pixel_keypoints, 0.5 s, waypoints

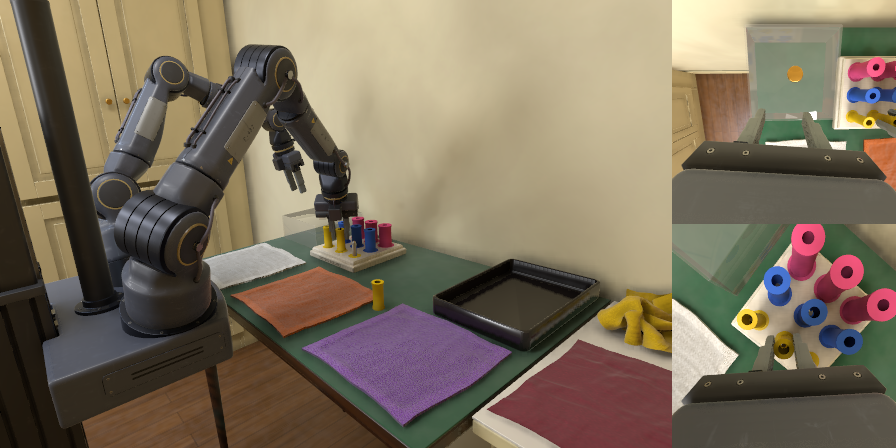R 13 29 1148, 11 81 58, 99 -3 -15, 25. L -122 -116 1329, 28 88 39, 53 19 -82, 53. Base. Camera 412, -7 -96 -27

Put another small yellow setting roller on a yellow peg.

R499461500497516500511516502 L449392500 B500500500
